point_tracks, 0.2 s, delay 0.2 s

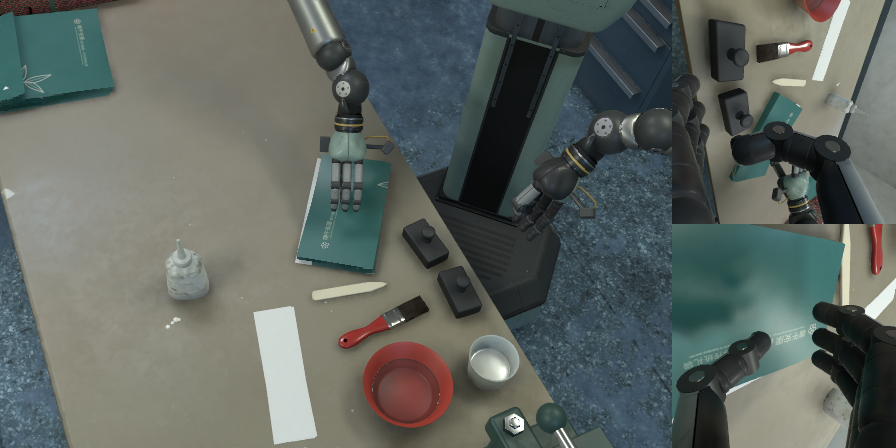R 19 -51 1670, -5 97 25, 2 25 -97, 34, tips 0 -20 145, 23 31 147, 0 31 147, -23 31 147. L 319 -8 1456, -66 64 39, -60 -14 -79, 33, tips 0 -22 106, 23 -73 147, 0 -73 147, -23 -74 147. Camera 1425, 5 -55 -83
0: (346.8, 142.2, 1.639)
1: (343.5, 195.8, 1.696)
2: (344.3, 201.6, 1.644)
3: (0.000, -0.020, 0.145)
4: (0.023, 0.031, 0.147)
5: (0.000, 0.031, 0.147)
6: (-0.023, 0.031, 0.147)
10: (559.1, 175.3, 1.409)
11: (502.4, 216.4, 1.435)
12: (514.7, 220.7, 1.477)
13: (0.000, -0.022, 0.106)
14: (0.023, -0.073, 0.147)
15: (0.000, -0.073, 0.147)
16: (-0.023, -0.074, 0.147)

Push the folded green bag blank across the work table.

0: (346.1, 146.6, 1.652)
1: (342.9, 199.7, 1.708)
2: (343.6, 205.5, 1.657)
4: (0.023, 0.031, 0.146)
10: (559.2, 175.6, 1.409)
11: (502.4, 216.7, 1.435)
12: (514.9, 221.1, 1.477)
14: (0.023, -0.074, 0.146)
15: (0.000, -0.074, 0.147)
16: (-0.023, -0.074, 0.146)
